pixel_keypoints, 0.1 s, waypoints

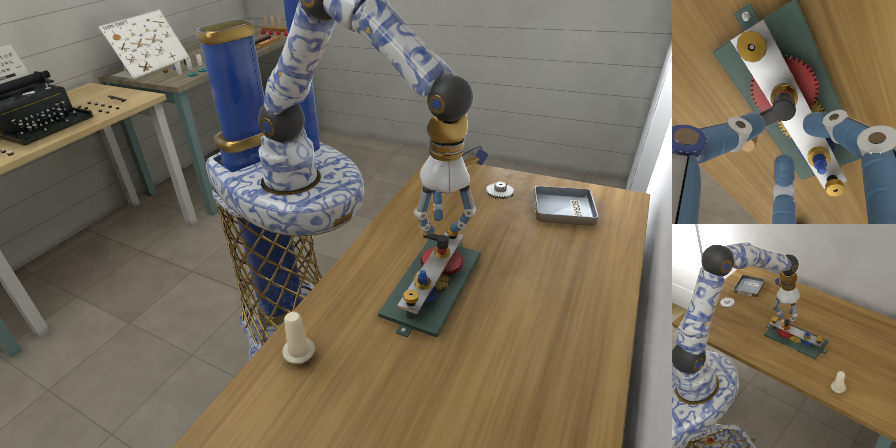R 207 -3 919, 7 82 57, 1 57 -82, 36, tips 0 -26 146, 22 13 146, -23 13 146. Base. Camera 1504, -8 -82 -57

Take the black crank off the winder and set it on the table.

R609425514603491515608518510t500500500i500500500m500500500 B501499500
